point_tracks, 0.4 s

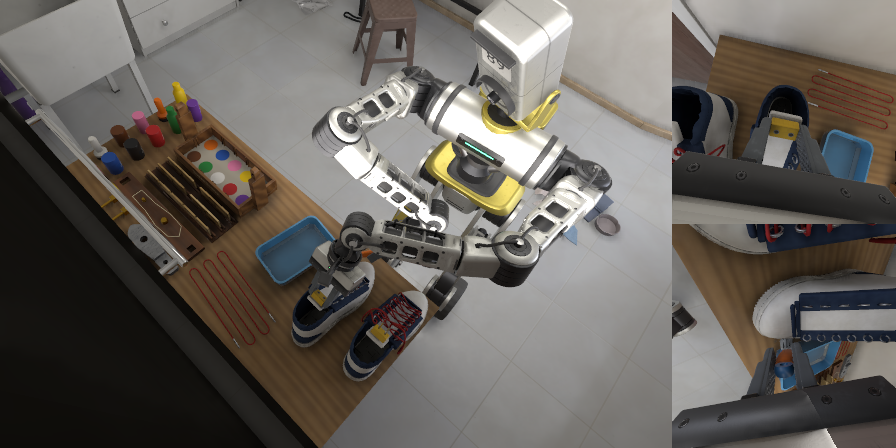R 103 80 1077, -57 47 67, -54 41 -74, 22. L -33 161 937, -37 70 61, -70 -64 31, 35. Base. Camera 1859, 5 -49 -87
0: (406.7, 232.9, 0.997)
1: (378.4, 250.2, 1.093)
2: (370.9, 257.5, 1.062)
10: (340.0, 259.7, 0.864)
11: (311.9, 286.0, 0.946)
12: (328.7, 302.8, 0.929)
base: (0.000, 0.000, 0.000)

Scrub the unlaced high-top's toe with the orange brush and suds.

0: (415.5, 230.2, 0.981)
1: (384.3, 250.3, 1.069)
2: (380.8, 253.9, 1.054)
10: (339.9, 259.5, 0.864)
11: (317.0, 291.0, 0.941)
12: (323.3, 297.2, 0.934)
